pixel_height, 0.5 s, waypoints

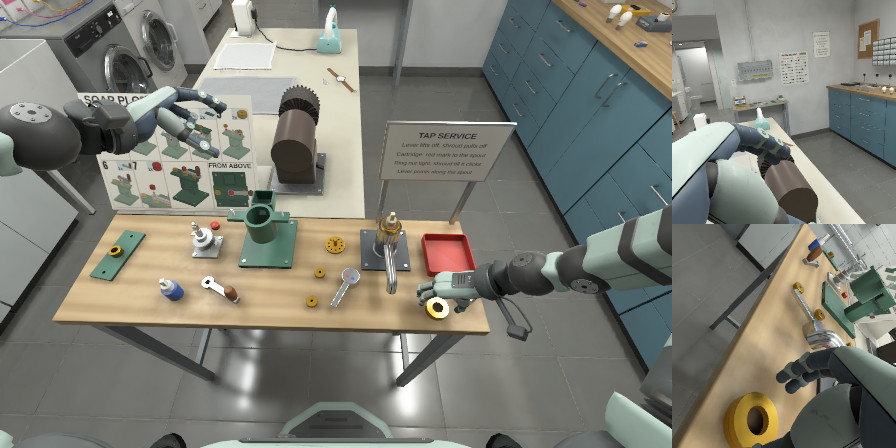R 221 604 238, 0 100 1, -96 -1 29, 61, tips 13 2 105, 20 76 106, 5 76 105, -8 34 55. L -188 277 393, 74 64 21, 4 27 -96, 72, tips 13 4 105, 20 -79 106, 5 -83 105, -8 -34 55. Base. Head 0 53. Camera 644, 0 80 60, 100 0 0

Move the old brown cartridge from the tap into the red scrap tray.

R427259128516500496478t500509500i500487500m500488500r500500500 L197150339515536508470t500486500i500514500m500516500r500500500 B500500500
